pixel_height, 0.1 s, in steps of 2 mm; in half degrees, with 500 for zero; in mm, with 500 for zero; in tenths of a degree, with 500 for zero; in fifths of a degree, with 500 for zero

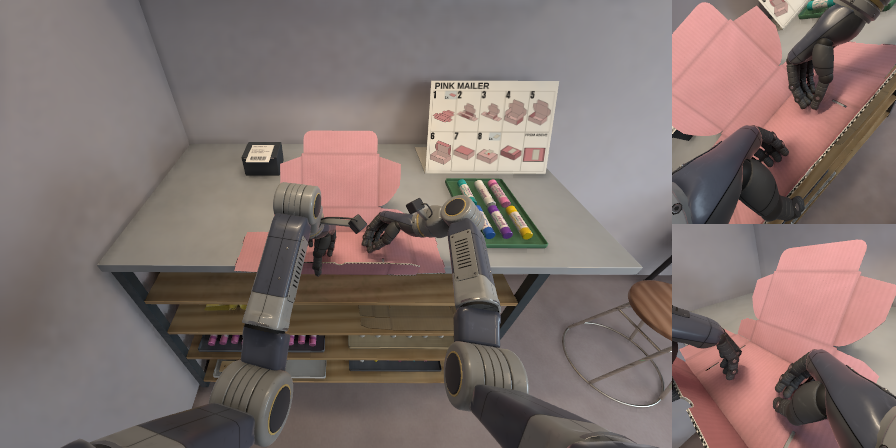R 84 548 527, -60 77 -20, -34 -2 94, 5, tips 15 37 125, 21 57 125, 4 57 125, -13 56 121, -27 60 109. L -30 537 471, -4 99 -16, -26 -17 -95, 58, tips 15 -6 124, 22 -79 125, 5 -78 125, -12 -77 122, -28 -81 110. Base. Head 0 42. Camera 1428, 0 67 74, 100 0 0

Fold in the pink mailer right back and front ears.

R369248434497500500499t500500500i500500500m500499501r498509504l497502501 L323258440500500500526t500517497i500491500m500490500r500489500l500491498 B500500500 E500501
